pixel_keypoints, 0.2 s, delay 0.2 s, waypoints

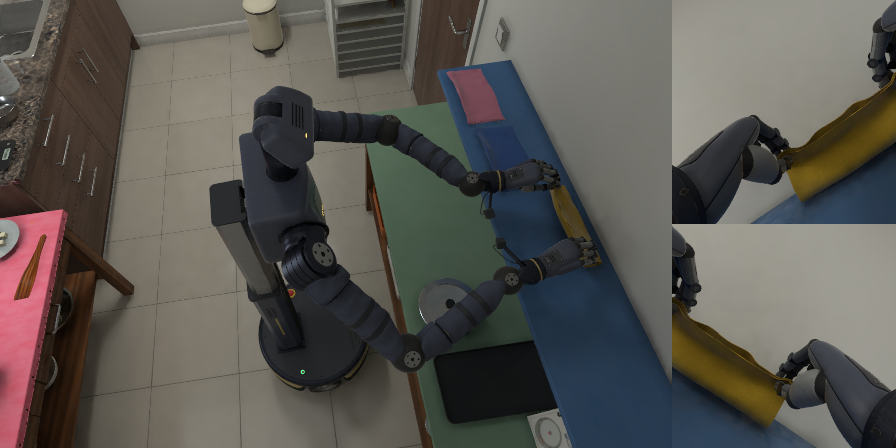R 637 65 1174, 87 -1 50, 39 -60 -70, 1, tips 15 42 123, 21 56 125, 4 59 125, -12 53 122, -27 55 109. L 606 -107 1276, 91 20 37, -42 43 80, 0, tips 17 -44 122, 21 -58 125, 4 -55 124, -12 -52 122, -28 -54 109. Base. Camera 2378, -6 -50 -86

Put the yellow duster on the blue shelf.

R703546511731545508734541513t500503499i500497499m500497499r500500500l500500500 L671434511701452510707446510t501492497i499508497m499502499r500499500l500499500 B500500501
